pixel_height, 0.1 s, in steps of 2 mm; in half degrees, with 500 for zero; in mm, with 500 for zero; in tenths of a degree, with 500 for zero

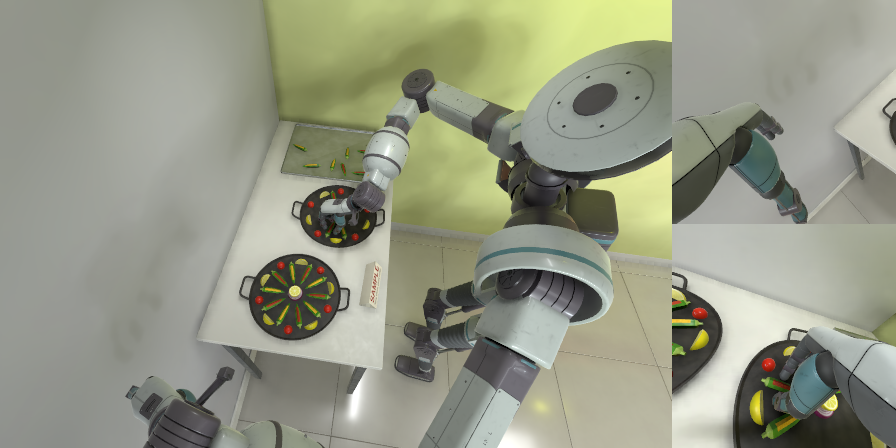R 8 1040 700, -8 99 -10, -86 -1 52, 14, tips 21 32 153, 24 79 155, 9 54 86. L -301 775 70, 0 100 0, 93 0 -37, 119, tips 21 13 152, 30 -130 154, 6 -130 154. Base. Camera 1925, 3 82 57, 100 -3 0

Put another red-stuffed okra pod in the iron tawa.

R329226444500500500502t500497500i500501500m500500501 L179403575 B500500500
